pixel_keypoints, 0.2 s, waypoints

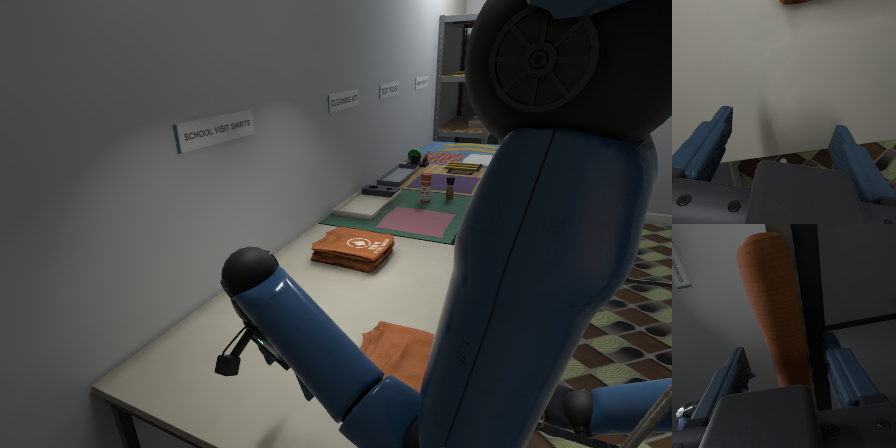R 250 316 835, -90 -12 43, 5 93 36, 71. L -74 245 677, 18 79 58, 70 31 -65, 94. Base. Camera 619, -3 -93 -37

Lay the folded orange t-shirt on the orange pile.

R680753503618700503617752503 L435648500 B500500500
